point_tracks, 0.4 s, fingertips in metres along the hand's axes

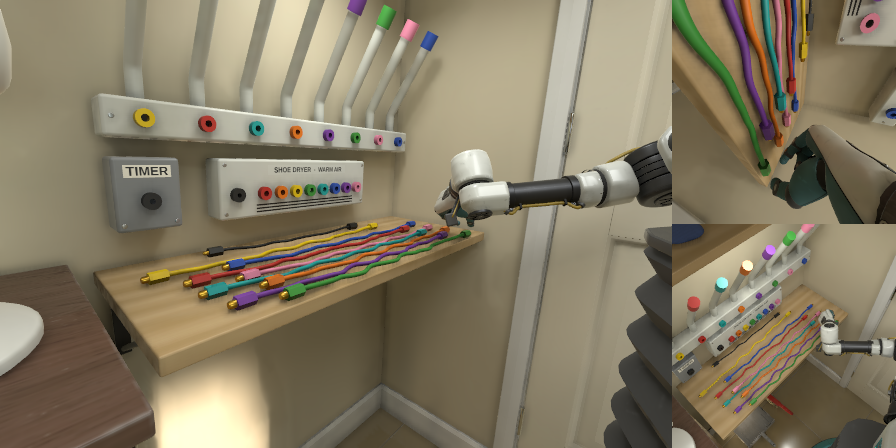R 331 -4 837, 66 50 56, -61 -8 79, 12, tips 15 28 124, 15 66 126, 7 44 67, -10 41 60, -22 41 54. Base. Camera 979, 3 -98 -20
0: (440.2, 196.0, 0.769)
1: (467.8, 221.9, 0.824)
2: (456.5, 220.9, 0.849)
3 thumb: (0.015, 0.028, 0.124)
4 index: (0.015, 0.066, 0.126)
5 middle: (0.007, 0.044, 0.067)
6 ring: (-0.010, 0.041, 0.060)
7 little: (-0.022, 0.041, 0.054)
base: (0.000, 0.000, 0.000)

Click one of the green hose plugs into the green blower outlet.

0: (439.8, 192.6, 0.766)
1: (467.8, 218.8, 0.820)
2: (456.3, 217.9, 0.846)
3 thumb: (0.016, 0.029, 0.124)
4 index: (0.015, 0.066, 0.125)
5 middle: (0.007, 0.044, 0.073)
6 ring: (-0.010, 0.041, 0.065)
7 little: (-0.022, 0.040, 0.058)
